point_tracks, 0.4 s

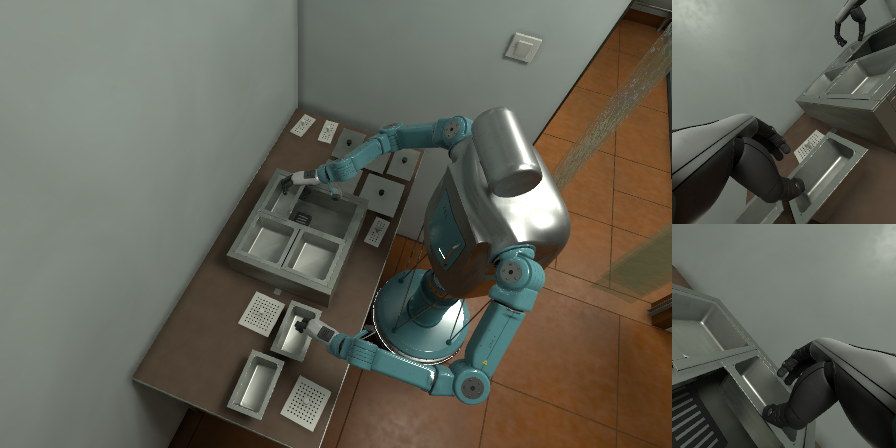R -150 -108 1526, -41 46 79, -91 -27 -32, 43, tips 15 16 124, 22 75 125, 4 73 125. L -74 323 1278, -34 32 88, 79 61 9, 40, tips 15 -19 124, 21 -74 125, 4 -74 125. Base. Camera 1426, 7 -51 -86
0: (304.9, 174.0, 1.432)
1: (301.0, 195.0, 1.536)
2: (284.4, 189.8, 1.516)
3: (0.015, 0.016, 0.124)
4: (0.022, 0.075, 0.125)
5: (0.004, 0.073, 0.125)
10: (322.9, 327.5, 1.172)
11: (318.0, 337.7, 1.280)
12: (302.0, 325.9, 1.275)
13: (0.015, -0.019, 0.124)
14: (0.021, -0.074, 0.125)
15: (0.004, -0.074, 0.125)
base: (0.000, 0.000, 0.000)

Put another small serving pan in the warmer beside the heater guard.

0: (306.6, 153.8, 1.399)
1: (308.3, 178.4, 1.501)
2: (291.5, 175.2, 1.490)
3: (0.015, 0.020, 0.124)
4: (0.022, 0.074, 0.125)
5: (0.004, 0.074, 0.125)
10: (321.4, 326.0, 1.210)
11: (315.2, 334.8, 1.320)
12: (301.8, 321.0, 1.316)
13: (0.015, -0.020, 0.125)
15: (0.004, -0.073, 0.124)
